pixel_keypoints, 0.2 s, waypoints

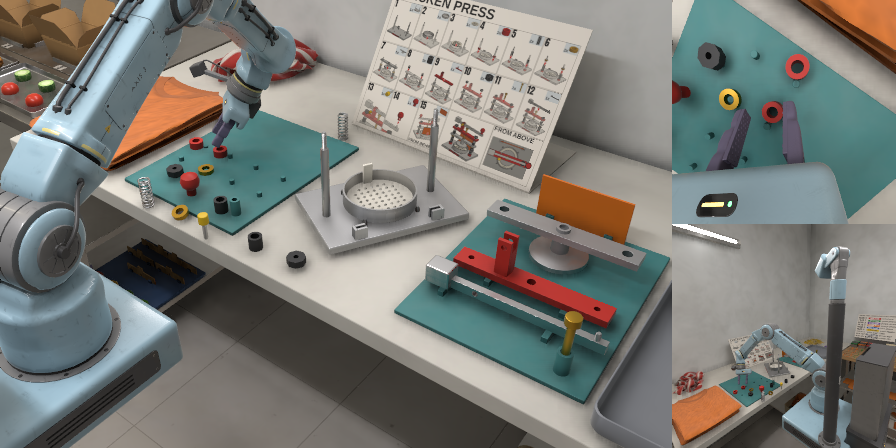R -232 -187 1408, -55 72 43, -12 -57 81, 40. Base. Camera 1580, -2 -81 -59

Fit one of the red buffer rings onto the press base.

R413289503382373503383351502
